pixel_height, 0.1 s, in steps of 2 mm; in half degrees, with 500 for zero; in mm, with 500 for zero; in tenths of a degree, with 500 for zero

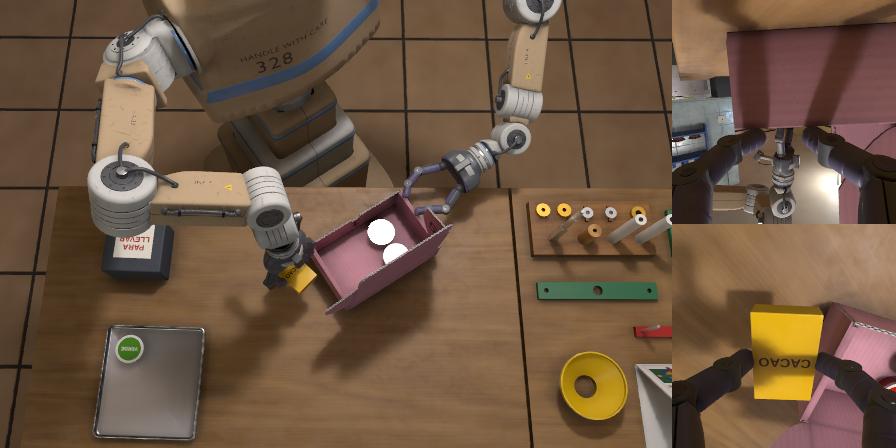R -78 1187 288, 7 99 -7, 68 1 73, 45, tips 0 -31 146, 0 31 147. L 167 1220 442, -83 20 -51, 52 -1 -85, 27, tips 0 22 145, 0 -22 146. Base. Camera 2103, 0 95 31, 100 0 0

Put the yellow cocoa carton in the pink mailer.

R319257457500467500485t500509498i500486497 L414201439501500499499t500500500i500500500 B500500500
